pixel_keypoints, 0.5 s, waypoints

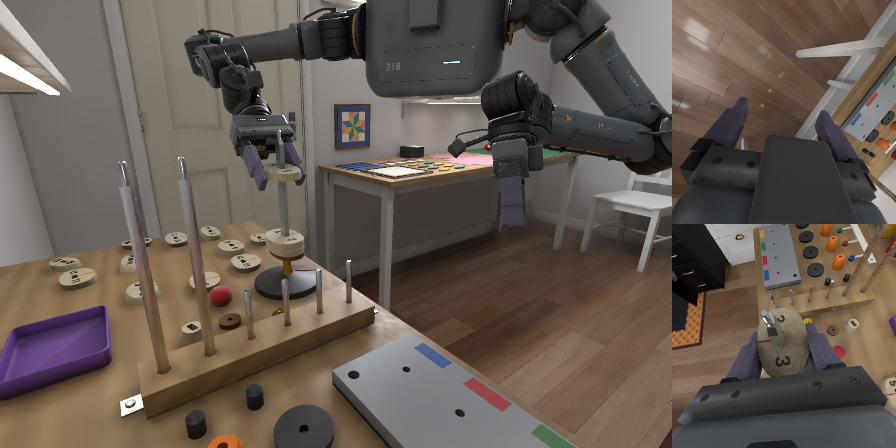R -91 -76 570, 42 82 -39, -84 18 -52, 57. L 302 -10 584, 4 100 -5, -51 -3 -86, 94. Base. Camera 297, -2 -95 -31

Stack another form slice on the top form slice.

R423414536465488535427498542 L672385499 B500500500
